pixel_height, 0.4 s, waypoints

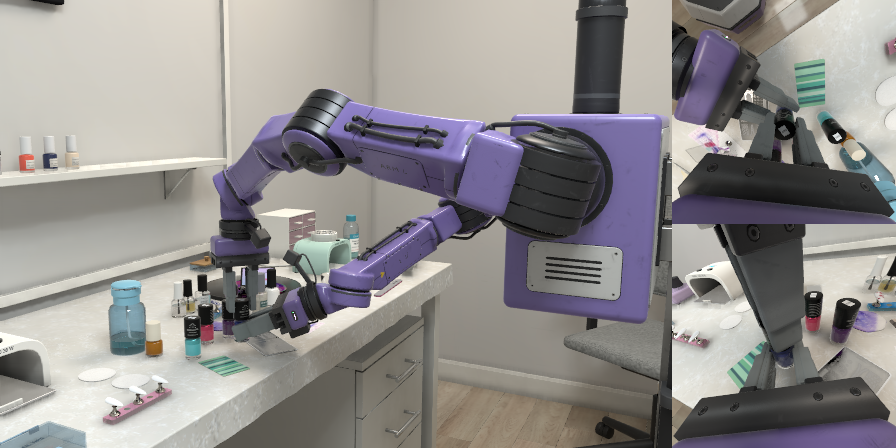R -167 374 1162, -93 38 5, 5 -1 100, 27. L -169 327 1163, 0 100 0, -93 0 -37, 27. Camera 423, 0 16 99, 100 0 0

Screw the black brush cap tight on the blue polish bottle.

R242327049500500500494 L240302096500605500494
